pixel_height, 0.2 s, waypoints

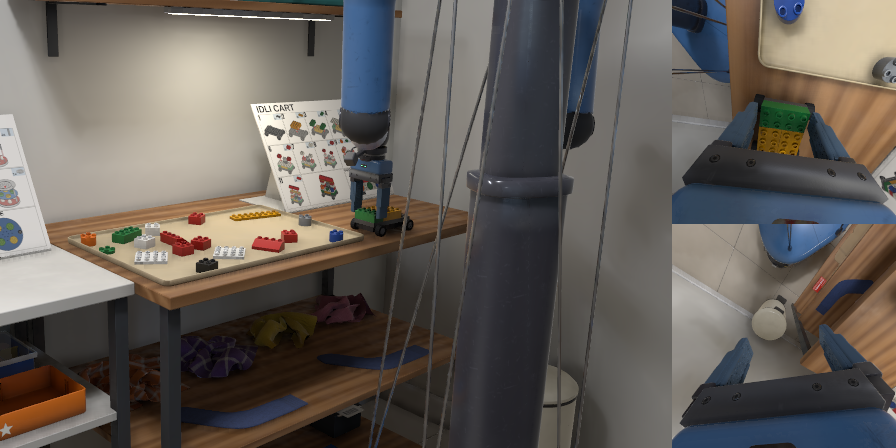R 458 342 1887, 0 100 0, -100 0 -1, 94. L 96 431 1843, 0 100 0, -70 0 72, 71. Base. Camera 487, 1 25 97, 100 -4 0

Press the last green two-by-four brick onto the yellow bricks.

R520175145500499499500 L368209056500498500500 B500500500
